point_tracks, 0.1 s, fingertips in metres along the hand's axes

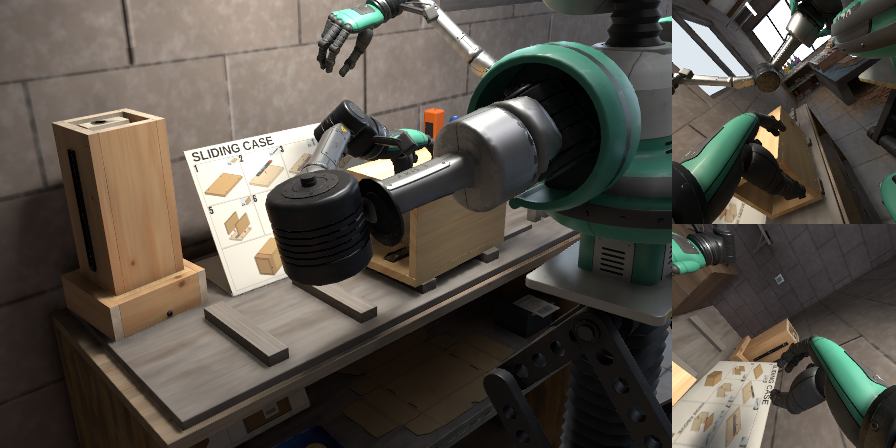R 0 -310 1285, -44 84 32, -63 -3 -77, 34, tips 15 22 125, 24 72 126, 6 71 125, -10 41 66, -22 39 59. L 147 -66 1103, 33 72 61, -62 65 -43, 88, tips 15 4 124, 24 -99 126, 7 -98 126, -10 -41 66, -22 -39 59. Base. Camera 1454, -3 -92 -38
0: (362.4, 8.5, 1.246)
1: (343.7, 69.0, 1.306)
2: (326.3, 63.0, 1.264)
3 thumb: (0.015, 0.022, 0.125)
4 index: (0.024, 0.072, 0.126)
5 middle: (0.006, 0.071, 0.125)
6 ring: (-0.010, 0.041, 0.066)
7 little: (-0.022, 0.039, 0.059)
10: (402.6, 126.7, 1.030)
11: (403.4, 204.5, 1.080)
12: (439.3, 164.6, 1.127)
13 thumb: (0.015, 0.004, 0.124)
14 index: (0.024, -0.099, 0.126)
15 middle: (0.007, -0.098, 0.126)
16 ring: (-0.010, -0.041, 0.066)
17 little: (-0.022, -0.039, 0.059)
base: (0.000, 0.000, 0.000)

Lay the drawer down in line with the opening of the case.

0: (361.7, 8.4, 1.244)
1: (343.0, 68.9, 1.304)
2: (325.6, 63.1, 1.262)
6 ring: (-0.010, 0.040, 0.065)
7 little: (-0.021, 0.039, 0.059)
10: (402.0, 127.0, 1.029)
11: (402.9, 204.8, 1.079)
12: (438.9, 164.6, 1.125)
15 middle: (0.007, -0.099, 0.126)
17 little: (-0.021, -0.039, 0.059)
base: (0.008, 0.038, 0.008)
